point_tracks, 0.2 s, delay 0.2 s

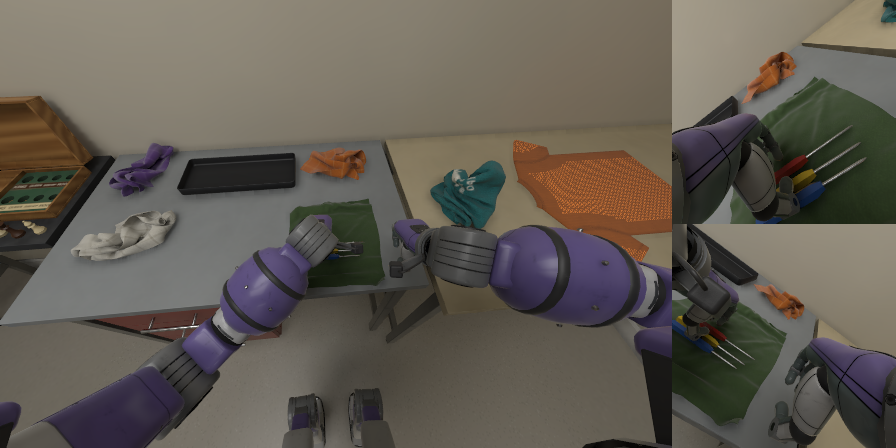R 143 69 513, 0 58 82, -8 -81 58, 15, tips 17 26 107, 17 67 107, 6 44 74, -10 40 66. L -30 56 607, 0 58 82, 4 82 -58, 14, tips 17 -26 106, 17 -68 108, 6 -44 74, -10 -40 65. Base. Head -5 55. Camera 1342, 0 -57 -82
0: (412.0, 223.1, 0.415)
1: (399.2, 260.2, 0.503)
2: (395.5, 246.8, 0.523)
3: (0.017, 0.026, 0.107)
4: (0.017, 0.067, 0.107)
5: (0.006, 0.044, 0.074)
6: (-0.010, 0.040, 0.066)
10: (321.7, 217.0, 0.509)
11: (324.0, 249.1, 0.597)
12: (323.8, 238.2, 0.617)
13: (0.017, -0.026, 0.106)
14: (0.017, -0.068, 0.108)
15: (0.006, -0.044, 0.074)
16: (-0.010, -0.040, 0.065)
base: (0.000, 0.000, 0.000)
head: (-0.086, 0.958)

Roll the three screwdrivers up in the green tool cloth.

0: (412.0, 223.1, 0.415)
1: (399.2, 260.2, 0.503)
2: (395.5, 246.7, 0.523)
3: (0.017, 0.026, 0.106)
10: (321.0, 213.5, 0.498)
11: (323.4, 246.6, 0.586)
12: (323.3, 235.7, 0.606)
16: (-0.010, -0.040, 0.066)
